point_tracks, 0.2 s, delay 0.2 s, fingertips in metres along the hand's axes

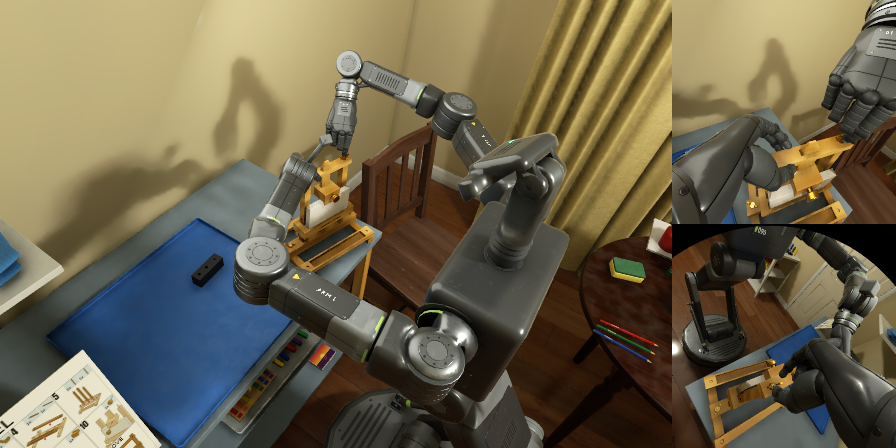R 25 -207 1329, -7 70 71, -13 70 -70, 6, tips 15 32 124, 16 62 125, 6 43 74, -10 40 66, -22 39 60. L -60 -135 1300, 43 26 86, 64 58 -49, 20, tips 15 -30 124, 24 -65 125, 6 -65 125, -10 -43 56, -22 -42 51. Base. Camera 1137, 7 -69 -72
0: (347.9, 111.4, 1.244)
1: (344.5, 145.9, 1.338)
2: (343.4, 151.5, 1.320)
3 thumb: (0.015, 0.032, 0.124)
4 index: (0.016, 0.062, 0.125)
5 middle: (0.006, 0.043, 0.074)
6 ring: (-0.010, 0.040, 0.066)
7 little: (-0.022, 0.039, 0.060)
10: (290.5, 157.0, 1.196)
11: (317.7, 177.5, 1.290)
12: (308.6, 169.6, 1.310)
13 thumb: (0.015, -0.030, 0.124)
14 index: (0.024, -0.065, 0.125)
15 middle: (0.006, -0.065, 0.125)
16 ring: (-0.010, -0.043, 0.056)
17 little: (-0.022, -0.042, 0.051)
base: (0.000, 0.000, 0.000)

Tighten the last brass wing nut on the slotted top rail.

0: (347.5, 113.8, 1.249)
1: (344.0, 148.6, 1.342)
2: (343.1, 152.8, 1.328)
3 thumb: (0.016, 0.038, 0.123)
4 index: (0.016, 0.057, 0.124)
5 middle: (0.006, 0.044, 0.074)
6 ring: (-0.010, 0.041, 0.066)
7 little: (-0.021, 0.039, 0.059)
10: (290.6, 158.5, 1.200)
11: (316.1, 177.4, 1.297)
12: (310.4, 172.5, 1.310)
13 thumb: (0.015, -0.055, 0.115)
14 index: (0.022, -0.052, 0.121)
15 middle: (0.006, -0.052, 0.120)
16 ring: (-0.011, -0.043, 0.056)
17 little: (-0.021, -0.042, 0.051)
base: (0.000, 0.000, 0.001)
